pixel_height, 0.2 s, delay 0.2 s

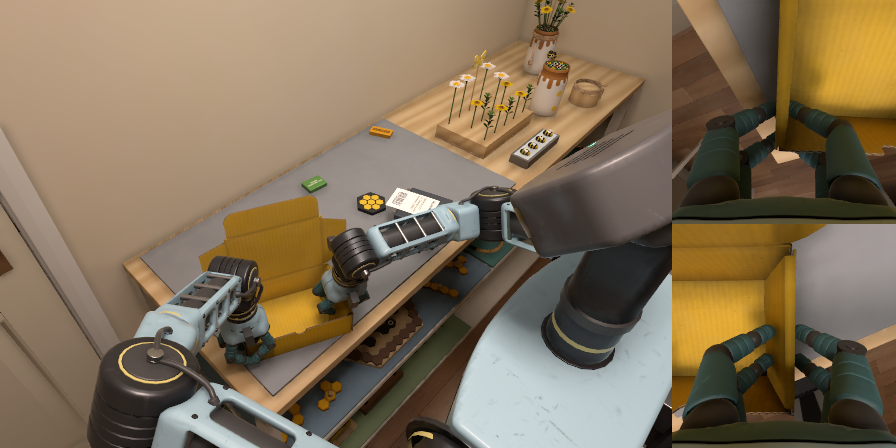R 7 794 611, -12 95 29, 94 1 35, 17, tips 19 -17 129, 19 17 129, -19 17 129, -19 -20 129. L -163 801 492, 0 100 1, 92 -1 40, 3, tips 19 7 128, 19 -12 128, -19 -5 127, -19 4 127. Base. Camera 846, 0 69 73, 100 0 0

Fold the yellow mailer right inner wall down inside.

R339299050500500500483t500505499i500489497m500489497r500515495 L250352041499500500498t500483491i500534475m500532474r500465465 B500500500
